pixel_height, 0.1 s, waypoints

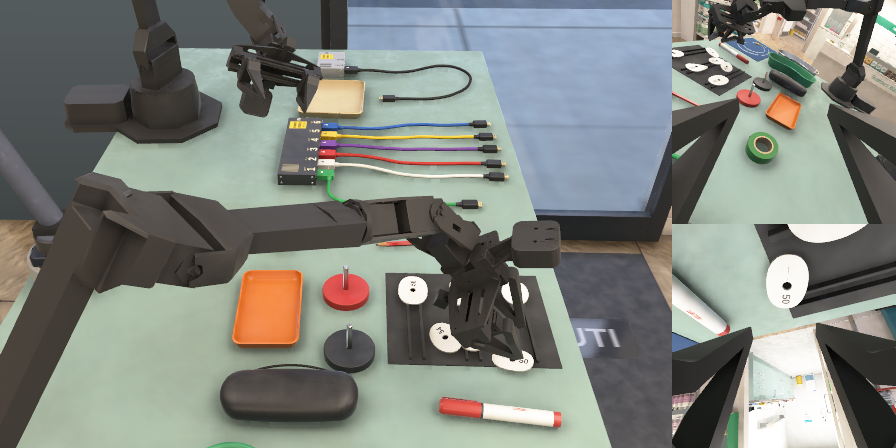R 212 589 550, 61 79 -10, 26 -8 96, 47. L -83 471 915, 19 18 -97, -90 -37 -24, 66. Camera 647, 0 61 79, 100 1 0

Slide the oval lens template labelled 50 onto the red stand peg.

R519334058 L282102176
